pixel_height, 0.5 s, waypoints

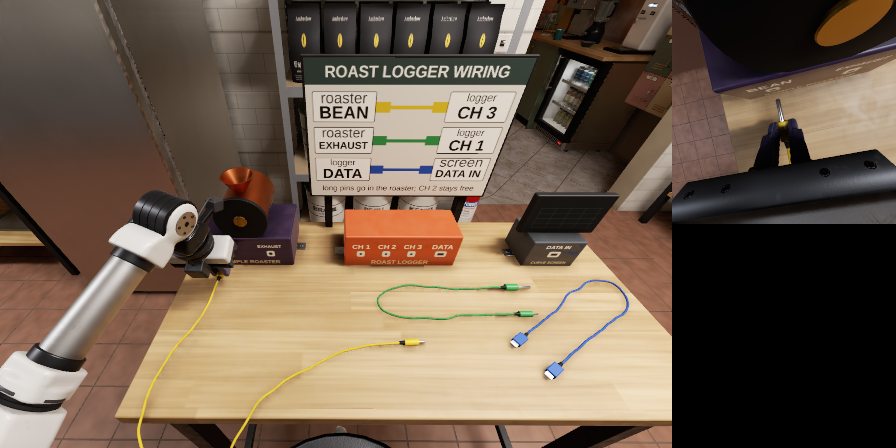R -247 478 405, 0 94 34, 100 0 -1, 14. Base. Camera 527, 0 65 76, 100 0 0

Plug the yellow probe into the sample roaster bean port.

R220264048501499501486 B500500500
